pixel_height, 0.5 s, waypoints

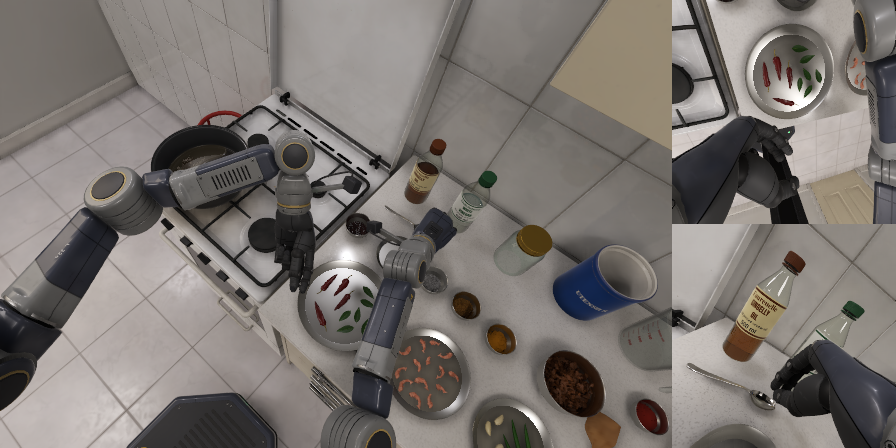R 285 768 436, 24 89 39, 58 -45 67, 0, tips 15 41 124, 24 50 125, 7 50 125, -10 41 61, -22 41 55. L -23 640 234, -11 26 -96, -16 -96 -24, 27, tips 15 -25 124, 24 -68 125, 6 -67 125, -10 -40 66, -21 -39 59. Camera 815, 7 87 49, 100 -8 0

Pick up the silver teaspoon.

R422228029499500500500t500504499i499498499m500498499r500500501l500500500 L296283175t500500500i500500500m500500500r500500500l500500500
